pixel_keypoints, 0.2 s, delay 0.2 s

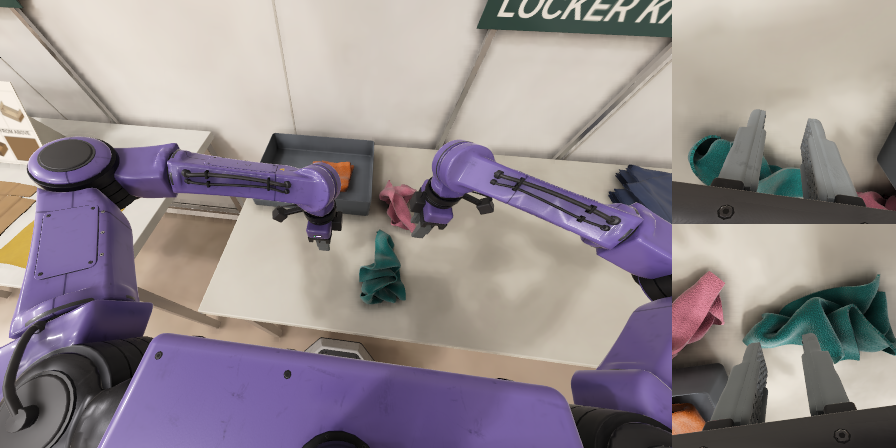R 205 7 568, -4 51 86, -12 85 -51, 31. L -28 41 593, 4 52 85, 12 -85 52, 31. Base. Head 7 57. Camera 1485, 0 -54 -84

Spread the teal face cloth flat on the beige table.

R625463471601496475603523471 L498499478500523481497550479 B500500500 E500500
